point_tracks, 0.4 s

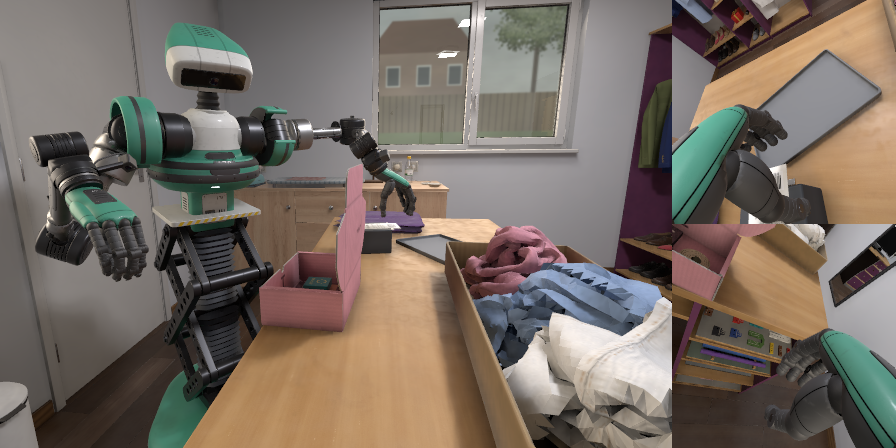R -350 72 599, 2 98 19, 88 7 -46, 36, tips 14 21 124, 21 72 125, 4 73 125, -12 73 122, -27 75 109. L 183 -36 1088, 1 98 21, -95 7 -30, 72, tips 15 -3 124, 21 -90 125, 4 -91 126, -12 -90 122, -28 -92 108. Base. Camera 1131, -1 -98 -21
0: (112.7, 194.0, 0.576)
1: (112.5, 264.6, 0.612)
2: (133.4, 268.8, 0.586)
3: (0.014, 0.021, 0.124)
4: (0.021, 0.072, 0.125)
5: (0.004, 0.073, 0.125)
6: (-0.012, 0.073, 0.122)
7: (-0.027, 0.075, 0.109)
10: (397.3, 170.6, 1.062)
11: (382.1, 212.0, 1.074)
12: (409.7, 210.1, 1.102)
13: (0.015, -0.003, 0.124)
14: (0.021, -0.090, 0.125)
15: (0.004, -0.091, 0.126)
16: (-0.012, -0.090, 0.122)
17: (-0.028, -0.092, 0.108)
base: (0.000, 0.000, 0.000)

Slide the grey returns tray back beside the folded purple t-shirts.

0: (112.8, 194.3, 0.576)
1: (112.5, 264.9, 0.612)
2: (133.5, 269.1, 0.586)
4: (0.021, 0.073, 0.125)
10: (421.5, 183.8, 1.085)
11: (407.3, 224.5, 1.093)
12: (432.5, 221.7, 1.128)
14: (0.020, -0.090, 0.125)
17: (-0.027, -0.093, 0.109)
